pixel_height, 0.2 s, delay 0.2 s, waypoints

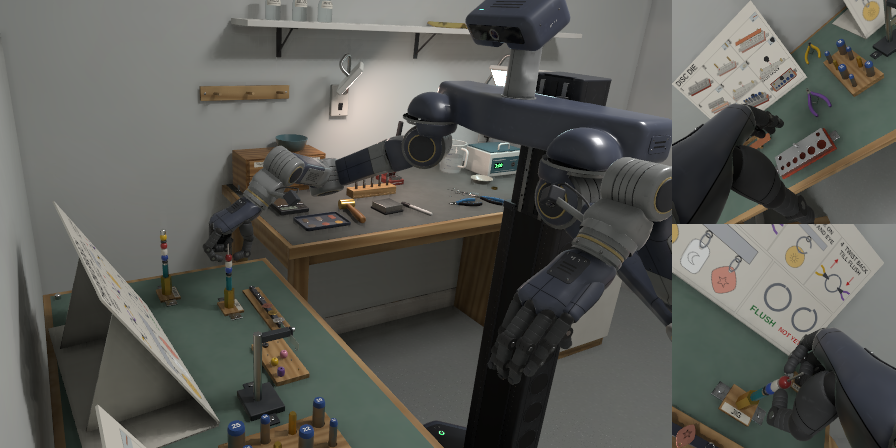R -206 504 1052, -11 99 -4, -84 -11 -53, 11, tips 18 28 107, 18 65 108, 6 43 74, -10 40 65, -22 40 58. L 268 385 584, 0 100 0, 88 0 48, 96, tips 15 12 123, 21 -106 124, 4 -106 125, -13 -107 122, -28 -104 102. Base. Camera 617, 2 36 93, 100 -5 0

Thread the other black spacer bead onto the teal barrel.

R226245150500500499501t500500500i500500500m500500500r500500501l501499501 L533351232 B500500500
